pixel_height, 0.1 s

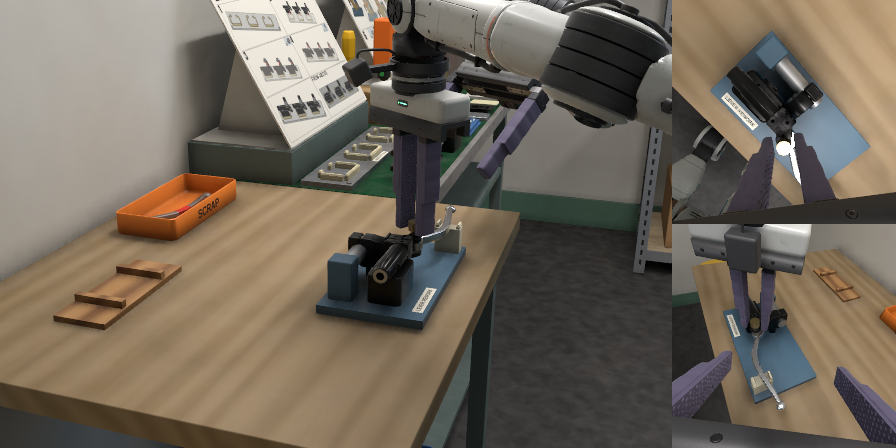R 152 318 1121, -58 66 -48, -63 0 77, 128. L 97 368 1000, 0 100 0, -60 0 80, 26. Base. Camera 455, 0 35 94, 100 0 0

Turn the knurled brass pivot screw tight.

R448154137500500500499 L414220087499449500500 B500500500
